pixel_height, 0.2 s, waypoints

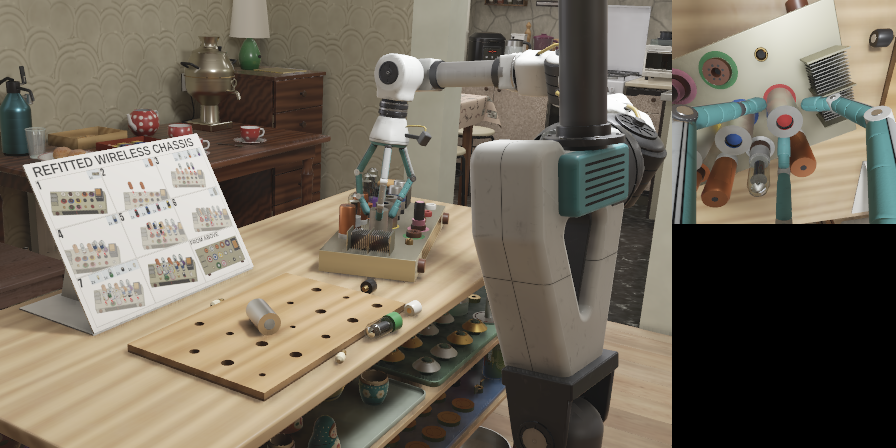R 106 436 1611, -9 99 -7, -90 -11 -42, 45, tips 0 -29 199, 25 14 199, -25 14 199. Base. Camera 548, 1 28 96, 100 -3 0

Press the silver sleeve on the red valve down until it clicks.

R378211113507505490504t500498500i502501501m499501500 B500500500
